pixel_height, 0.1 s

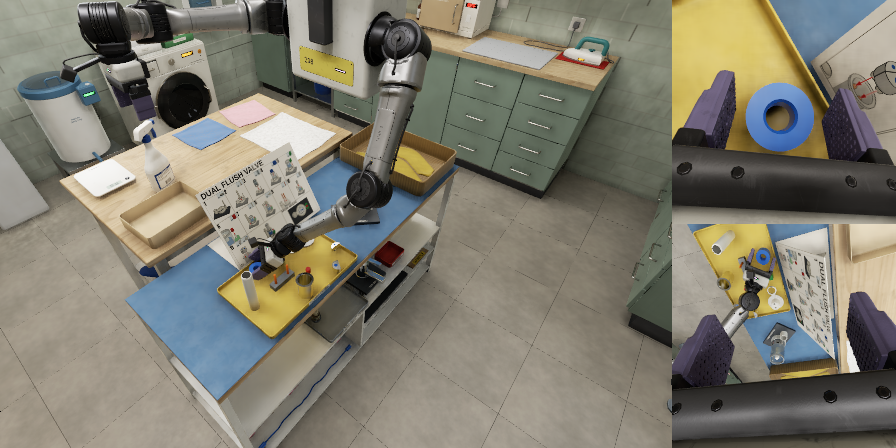R -461 391 800, 0 100 -5, -71 4 70, 94. L -274 967 801, -76 62 -17, -22 0 97, 72. Base. Camera 1012, 0 69 72, 100 0 0

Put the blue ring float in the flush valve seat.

R135105621 L254265045500500500460
